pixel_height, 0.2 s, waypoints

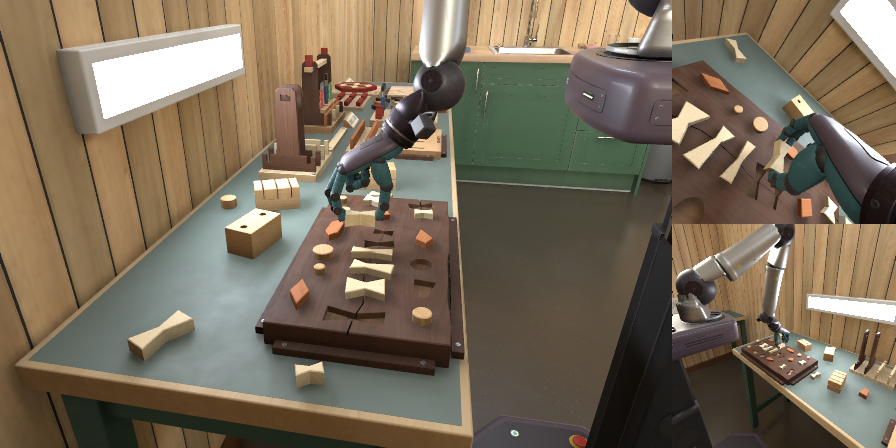R 39 333 737, 0 100 0, -100 0 9, 46, tips 16 16 124, 24 78 125, 6 78 125, -10 42 58, -22 41 52. Base. Camera 429, 0 43 90, 100 1 0

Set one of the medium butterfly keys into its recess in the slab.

R377220082499501500485t500507499i499496500m500497499r500500501l500500500 B499500499
